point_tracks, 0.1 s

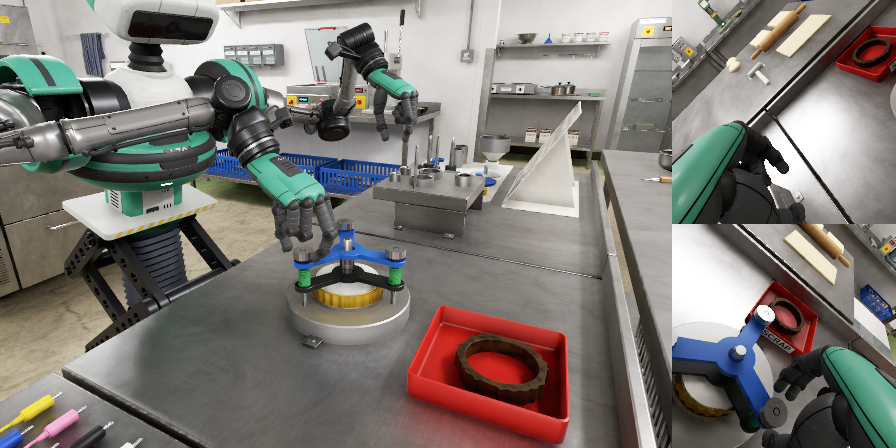R -48 33 604, 0 94 35, 88 17 -45, 38, tips 15 20 124, 24 73 125, 6 73 125, -10 40 65, -22 39 57. L 124 -185 873, 6 95 31, -77 -15 62, 20, tips 15 -23 124, 15 -71 126, 6 -44 74, -10 -41 66, -22 -39 59. Base. Camera 369, 0 -94 -35
0: (299.8, 163.4, 0.562)
1: (285.3, 241.8, 0.617)
2: (319.0, 249.7, 0.591)
3: (0.015, 0.020, 0.124)
4: (0.024, 0.073, 0.125)
5: (0.006, 0.073, 0.125)
6: (-0.010, 0.040, 0.065)
7: (-0.022, 0.039, 0.057)
10: (393.6, 73.1, 0.836)
11: (386.2, 133.9, 0.885)
12: (402.7, 134.4, 0.861)
13: (0.015, -0.023, 0.124)
14: (0.015, -0.071, 0.126)
15: (0.006, -0.044, 0.074)
16: (-0.010, -0.041, 0.066)
17: (-0.022, -0.039, 0.059)
base: (0.000, 0.000, 0.000)

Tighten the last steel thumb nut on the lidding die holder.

0: (299.2, 163.7, 0.562)
1: (283.1, 244.2, 0.610)
2: (321.4, 247.7, 0.597)
3: (0.015, 0.021, 0.124)
7: (-0.022, 0.039, 0.060)
10: (393.7, 73.1, 0.836)
11: (386.4, 134.0, 0.885)
12: (402.7, 134.4, 0.861)
14: (0.015, -0.072, 0.126)
16: (-0.010, -0.040, 0.066)
17: (-0.021, -0.039, 0.059)
